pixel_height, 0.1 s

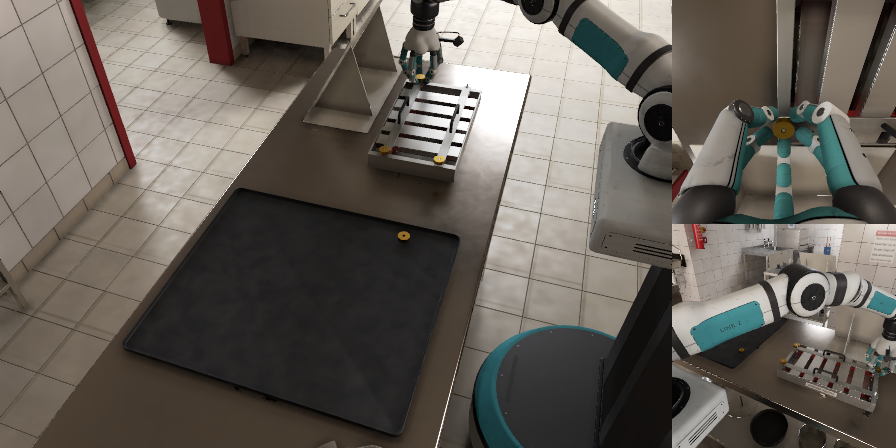R 207 872 1513, 0 100 0, -96 0 -30, 32, tips 0 -24 147, 23 -7 147, 14 20 146, -14 19 146, -22 -7 147. Base. Camera 933, -3 69 72, 100 4 0

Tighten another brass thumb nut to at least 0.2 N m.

R419075061501447500499t500501500i499500499m500500500r501499500l500500500 B500500500
